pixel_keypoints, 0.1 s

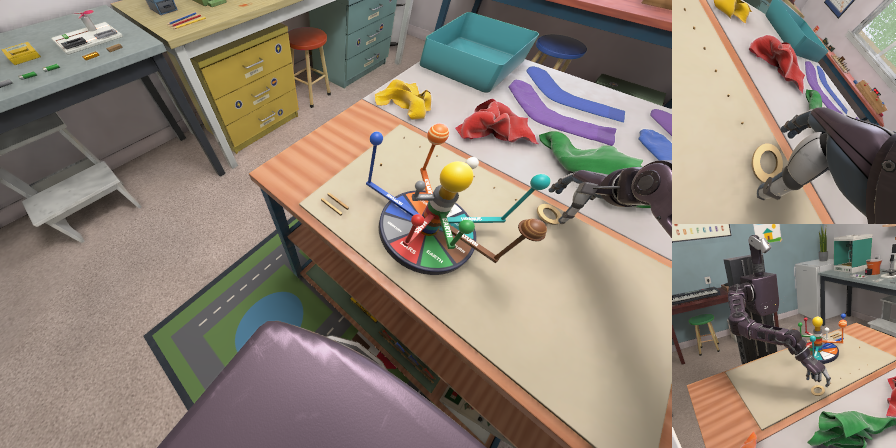R 498 -46 561, 0 53 85, 29 -81 51, 73, tips 12 -4 105, 20 82 106, 6 82 106, -8 34 56, -18 33 49. Base. Camera 510, 0 -53 -85

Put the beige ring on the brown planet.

R771410513725495508719444513t500500500i500500500m500501500r500500500l500500500 B500500500
